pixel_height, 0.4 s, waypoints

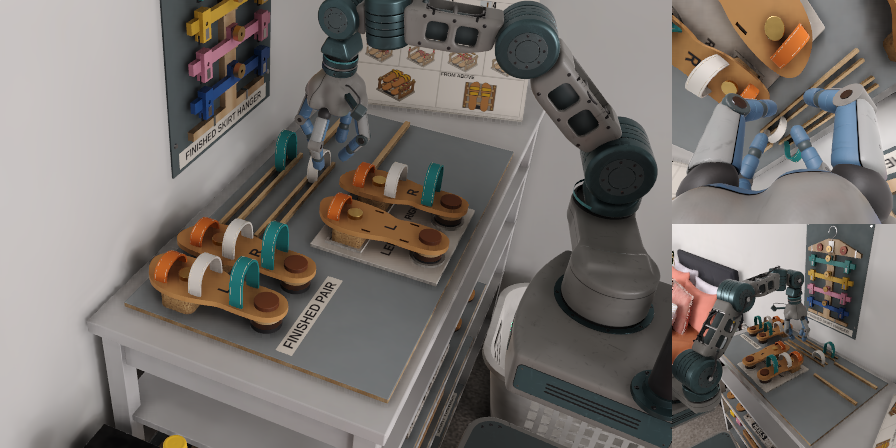R 36 737 1244, -4 100 7, -91 -6 40, 33, tips 0 -26 158, 47 0 158, 0 27 157, -47 0 157. Base. Camera 876, 4 59 81, 100 -6 0

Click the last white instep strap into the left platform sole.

R320137099501500514499t500500499i500500500m500500500r500500500 B500500500
